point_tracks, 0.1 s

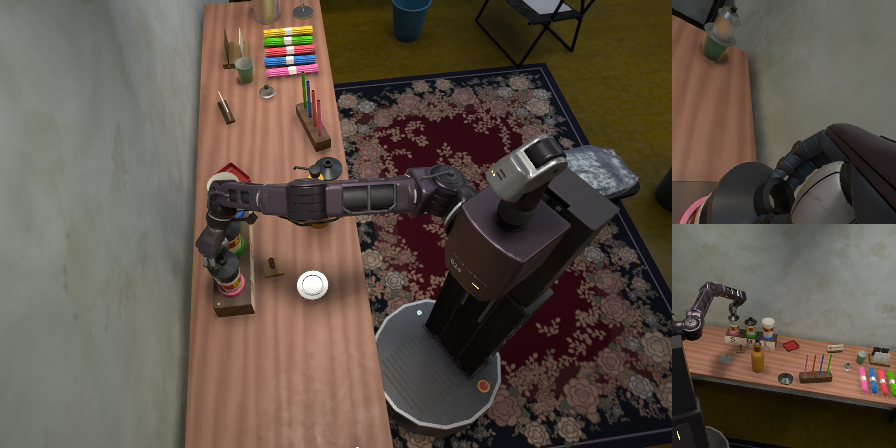R -306 93 1259, 0 52 85, -51 74 -45, 23, tips 13 19 105, 20 56 105, 5 55 105, -8 36 47, -18 35 42. Base. Camera 2160, -1 -52 -85
0: (208.6, 235.8, 1.156)
1: (224.1, 252.1, 1.269)
2: (213.9, 264.8, 1.249)
3: (0.013, 0.019, 0.105)
4: (0.020, 0.056, 0.105)
5: (0.005, 0.055, 0.105)
6: (-0.008, 0.036, 0.047)
7: (-0.018, 0.035, 0.042)
base: (0.000, 0.000, 0.000)

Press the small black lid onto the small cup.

0: (210.8, 240.9, 1.172)
1: (223.6, 257.9, 1.282)
2: (217.0, 266.4, 1.269)
3: (0.014, 0.038, 0.100)
4: (0.019, 0.047, 0.102)
5: (0.004, 0.045, 0.101)
6: (-0.009, 0.036, 0.047)
7: (-0.018, 0.034, 0.043)
